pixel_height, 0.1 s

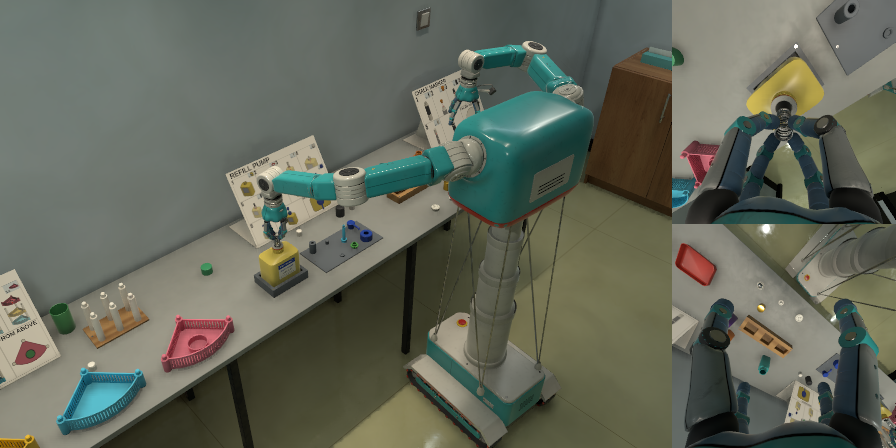R 451 1014 2010, -1 100 -1, -80 -1 -60, 126, tips 0 -73 123, 72 0 123, 0 72 123, -72 0 123. L -230 1189 1545, -2 100 0, 67 1 74, 17, tips 0 15 123, 15 0 123, 0 -15 123, -15 0 123. Base. Camera 1396, -2 60 80, 100 3 0

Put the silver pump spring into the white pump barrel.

R464116382t500500500m500500500r500500500 L276233205500500500486t500496499i494500498m500506498r506500498 B500500500
